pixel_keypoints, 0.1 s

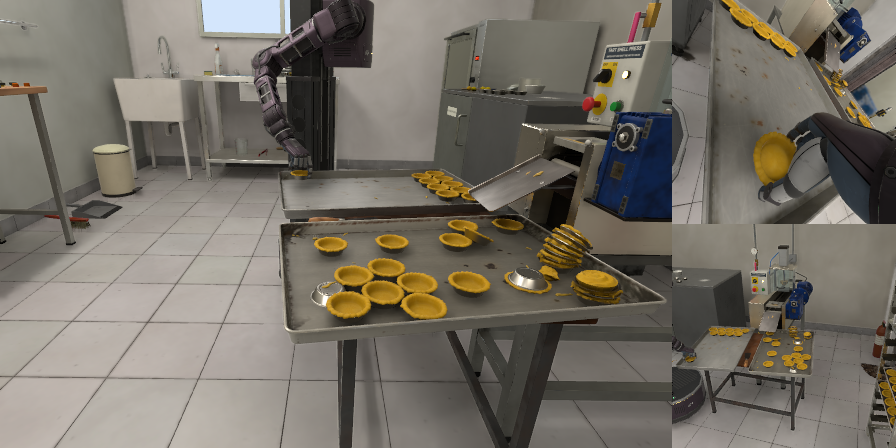R -119 -169 1289, -2 93 37, 82 23 -52, 42, tips 13 2 105, 13 76 105, 5 37 57, -8 34 51, -17 33 46. Base. Camera 359, 2 -93 -37

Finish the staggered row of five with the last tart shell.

R468363490463416488474419494t500507500i501494500m500500498r500500499l500500498
